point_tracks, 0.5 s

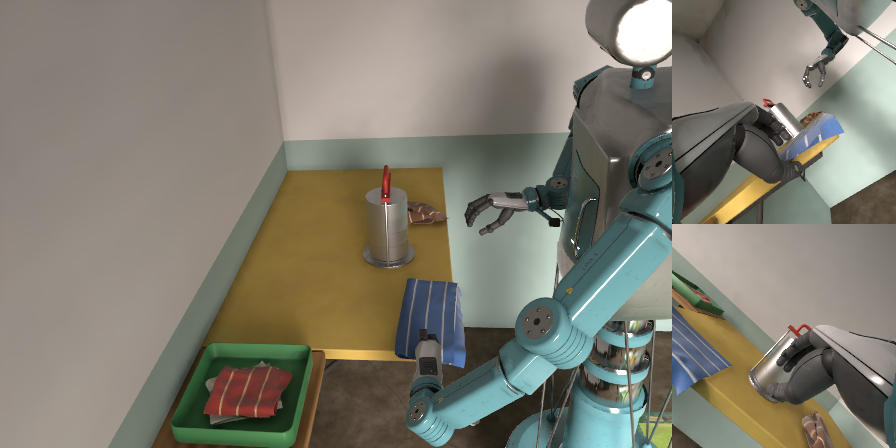R 372 6 1466, -60 69 41, -80 -53 -28, 30, tips 15 25 124, 21 69 125, 4 70 125. L 202 290 1220, 9 18 98, 2 98 -18, 38, tips 15 -21 124, 21 -74 125, 4 -75 125. Base. Camera 865, -8 -87 -48
0: (509.6, 192.8, 1.418)
1: (483.2, 230.2, 1.473)
2: (469.5, 220.2, 1.459)
3: (0.015, 0.025, 0.124)
4: (0.021, 0.069, 0.125)
5: (0.004, 0.070, 0.125)
10: (431.5, 358.7, 1.102)
11: (428.0, 369.1, 1.215)
12: (426.6, 341.9, 1.225)
13: (0.015, -0.021, 0.124)
14: (0.021, -0.074, 0.125)
15: (0.004, -0.075, 0.125)
base: (0.000, 0.000, 0.000)

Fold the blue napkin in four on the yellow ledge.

0: (509.5, 192.9, 1.418)
1: (483.2, 230.3, 1.474)
2: (469.4, 220.3, 1.460)
4: (0.021, 0.068, 0.125)
5: (0.004, 0.069, 0.125)
10: (431.1, 350.8, 1.117)
11: (427.4, 359.4, 1.230)
12: (426.3, 337.8, 1.239)
13: (0.015, -0.027, 0.125)
14: (0.021, -0.066, 0.125)
15: (0.004, -0.067, 0.125)
